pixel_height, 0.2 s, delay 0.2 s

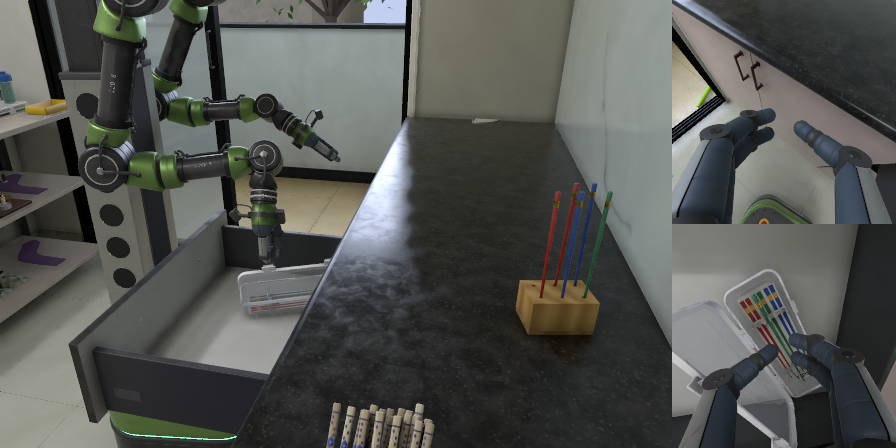R -158 595 1107, 7 99 15, 17 -16 97, 12, tips 0 -15 145, 12 14 146, -12 14 147. L -13 480 1534, 72 64 27, 35 0 -94, 20, tips 0 20 145, 12 -18 147, -12 -18 147. Base. Camera 727, 0 42 91, 100 1 0

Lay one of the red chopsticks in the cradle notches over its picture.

R297235192529561473499t500500500i500500500m500500500 L333155247500500500499t500500500i500500500m500500500 B500500500
